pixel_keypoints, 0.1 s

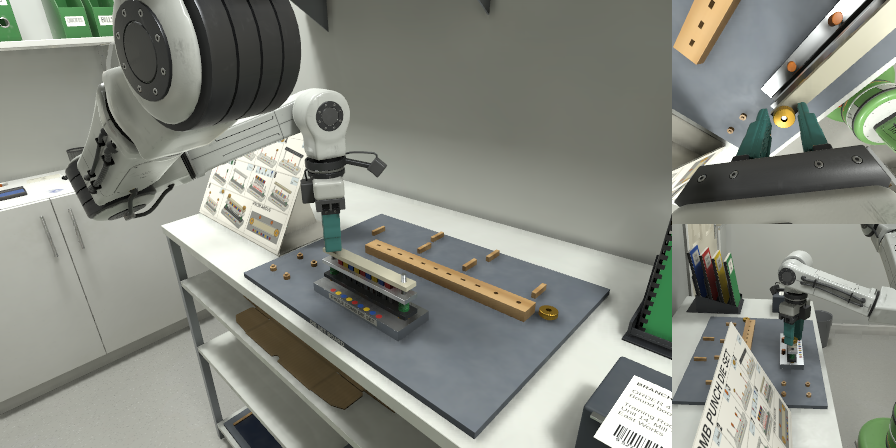R -7 27 761, 7 92 39, 9 39 -92, 37. Base. Camera 443, -7 -91 -40

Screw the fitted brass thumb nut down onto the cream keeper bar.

R490427499496517479494525524
